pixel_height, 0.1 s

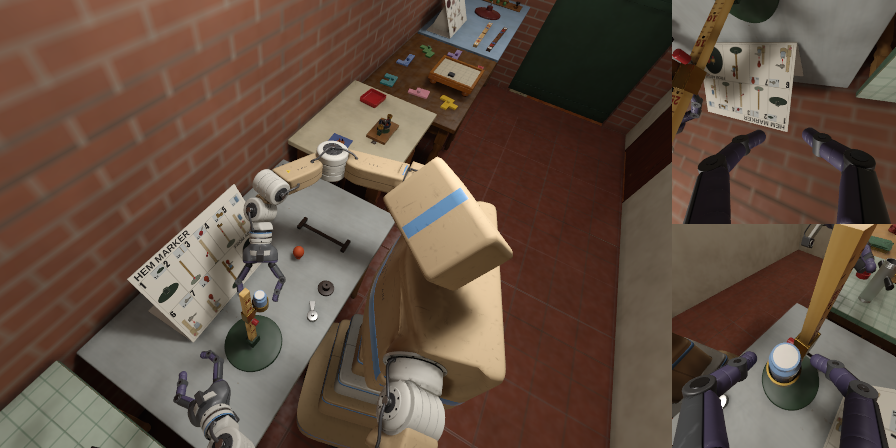R -109 876 399, 6 64 -76, -99 -3 -10, 62, tips 0 -40 146, 0 39 146. L -230 846 209, -54 45 72, -67 28 -68, 42, tips 0 29 146, 0 -29 146. Base. Camera 1121, 9 79 60, 99 -11 0

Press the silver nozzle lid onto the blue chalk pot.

R259296245500500500509t500495500i500505500 L193366275500500500501t500500500i500500500 B500500500
